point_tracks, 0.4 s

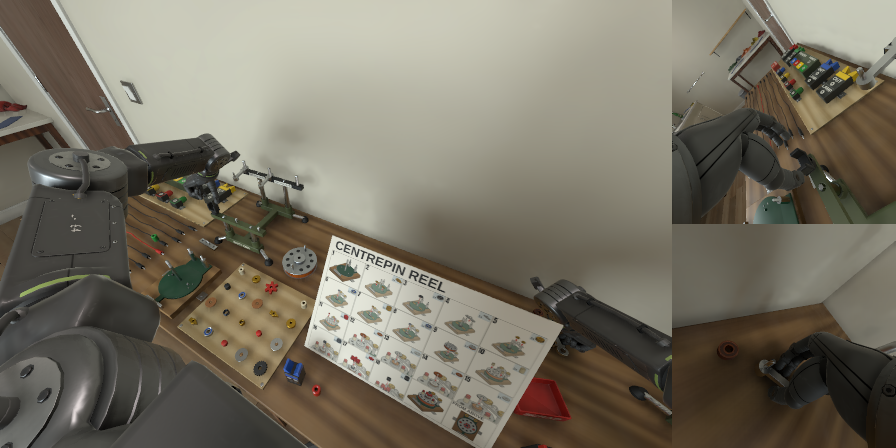R 557 287 630, -1 73 69, 99 10 -10, 22, tips 13 22 104, 20 57 105, 5 56 105, -8 34 55, -18 33 50. L -390 -81 769, 0 73 68, 91 29 -31, 44, tips 12 -11 105, 20 -67 105, 6 -68 105, -8 -34 55, -18 -33 50. Base. Head 30 43. Camera 1476, 0 -73 -69
0: (589.6, 314.0, 0.548)
1: (547.2, 335.6, 0.632)
2: (565.1, 338.0, 0.628)
3: (0.013, 0.022, 0.104)
4: (0.020, 0.057, 0.105)
5: (0.005, 0.056, 0.105)
6: (-0.008, 0.034, 0.055)
7: (-0.018, 0.033, 0.050)
10: (193.3, 161.6, 0.687)
11: (216.1, 199.5, 0.759)
12: (200.4, 194.1, 0.778)
13: (0.012, -0.011, 0.105)
14: (0.020, -0.067, 0.105)
15: (0.006, -0.068, 0.105)
16: (-0.008, -0.034, 0.055)
17: (-0.018, -0.033, 0.050)
base: (0.000, 0.000, 0.000)
head: (0.517, 0.752)

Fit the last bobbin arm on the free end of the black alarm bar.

0: (589.5, 314.4, 0.548)
1: (549.0, 336.2, 0.632)
2: (563.2, 338.0, 0.629)
3: (0.013, 0.027, 0.104)
4: (0.020, 0.054, 0.105)
5: (0.005, 0.051, 0.105)
10: (193.2, 161.6, 0.687)
11: (216.0, 199.5, 0.759)
12: (200.3, 194.1, 0.778)
base: (0.000, 0.000, 0.001)
